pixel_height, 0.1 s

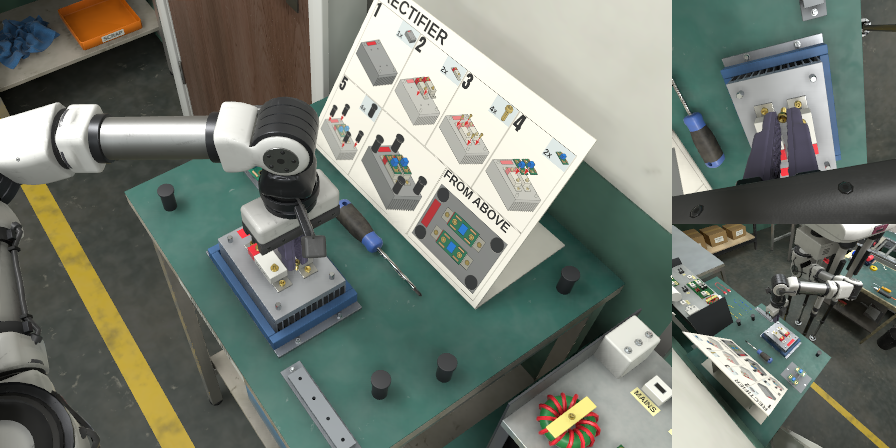R -54 765 519, 0 100 -1, -83 -1 -56, 8. Base. Camera 906, 0 80 60, 100 0 0

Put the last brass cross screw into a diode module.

R283227133501500500492 B500500500
